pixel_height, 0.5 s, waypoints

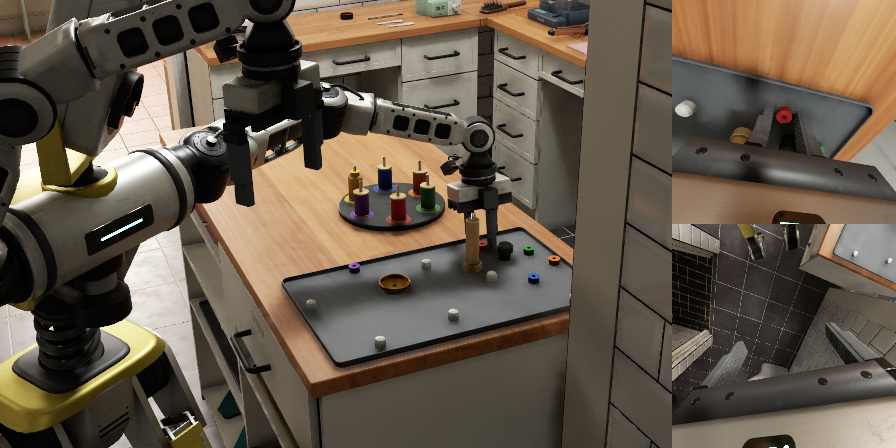R -84 416 1002, 0 100 0, 60 0 80, 110. L 236 829 1621, 5 99 -13, 93 0 36, 30. Base. Camera 848, -2 43 90, 100 5 0

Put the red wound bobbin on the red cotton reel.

R279175432 L479238026500500500484 B500500500
